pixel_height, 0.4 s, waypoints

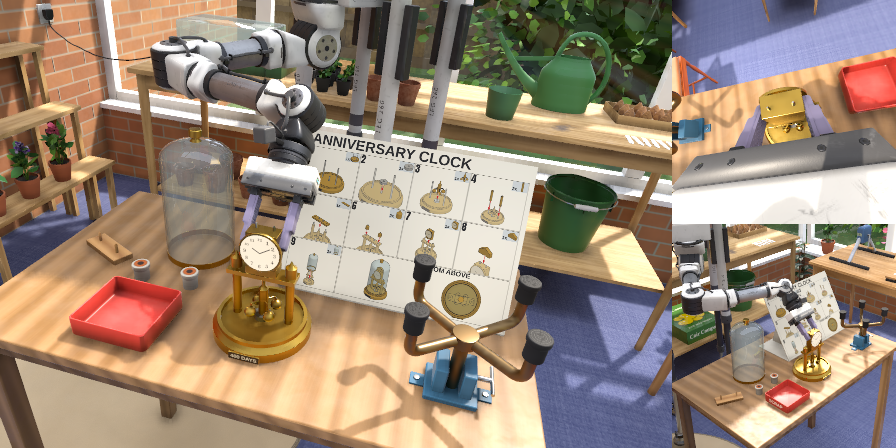R -73 393 626, -17 70 -69, -97 -1 23, 50. Base. Camera 567, 4 50 87, 100 -9 0

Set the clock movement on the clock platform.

R264241169501500500515 B500500500
